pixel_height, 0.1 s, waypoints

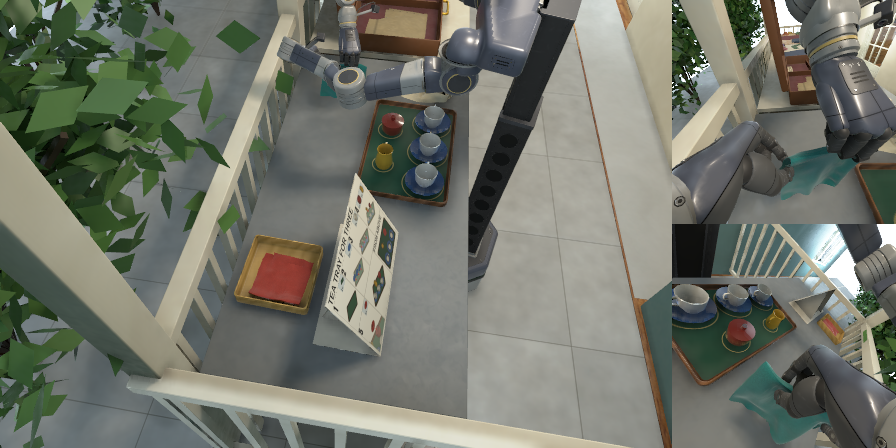R 63 1076 1455, 0 100 0, 14 0 -99, 0, tips 15 40 124, 16 56 125, 7 43 71, -10 40 63, -22 40 57. L -42 1077 1446, 52 85 6, 11 1 -99, 0, tips 15 -39 123, 17 -54 124, 7 -45 62, -10 -43 56, -22 -42 51. Base. Camera 1270, 0 82 57, 100 0 0

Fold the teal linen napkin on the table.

R353066194500501499501t500501500i500499499m500500500r500500500l500500500 L324068192500500500501t500494498i501506498m500501501r500500499l500500500 B500501499
